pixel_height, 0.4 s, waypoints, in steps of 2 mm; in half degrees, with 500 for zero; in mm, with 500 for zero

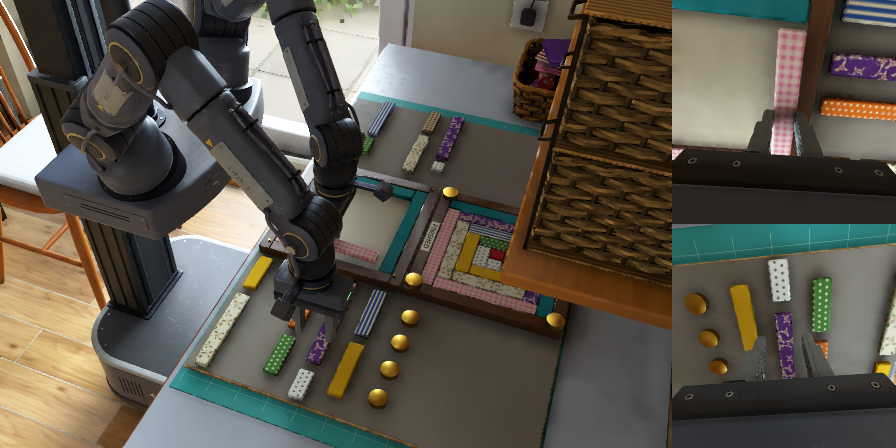R -40 889 665, 0 100 0, -93 0 37, 40. L -16 910 885, -5 100 2, -37 0 -93, 24. Camera 1716, -1 70 71, 100 1 0

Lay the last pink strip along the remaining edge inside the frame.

R314327414499500500500 L334243396500500500476
